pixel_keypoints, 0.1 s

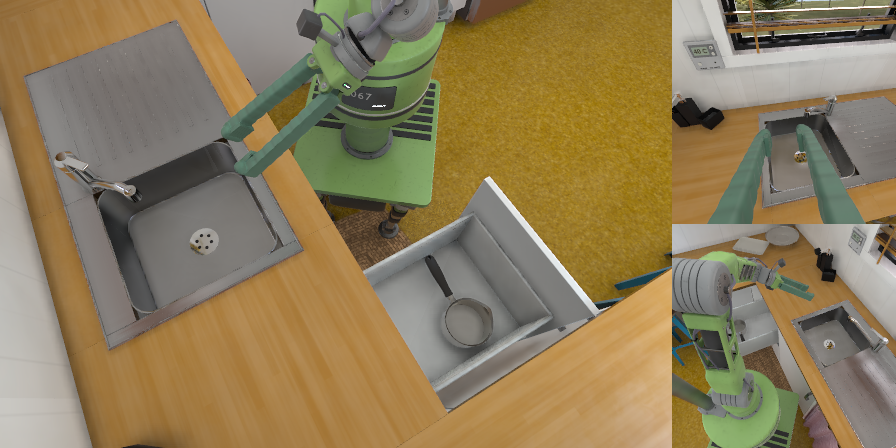R -151 -125 660, -76 48 44, -39 -87 28, 47. Camera 1788, -1 -40 -92

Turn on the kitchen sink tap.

R432336525385416531379364531
